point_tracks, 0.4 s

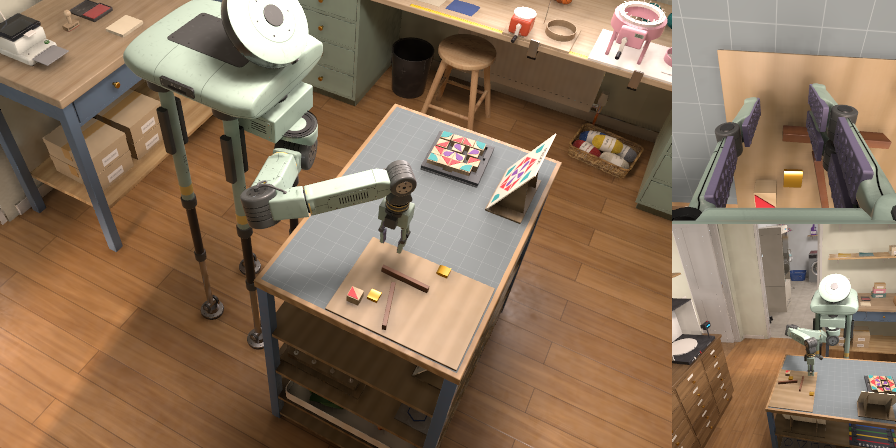R 159 46 1797, -2 66 75, 90 34 -27, 44. Base. Camera 1455, 2 -66 -75
0: (395.4, 210.6, 1.707)
1: (381.1, 235.5, 1.806)
2: (402.1, 243.3, 1.788)
base: (0.000, 0.000, 0.000)

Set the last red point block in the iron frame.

0: (372.1, 237.1, 1.644)
1: (358.4, 261.3, 1.743)
2: (379.8, 269.9, 1.725)
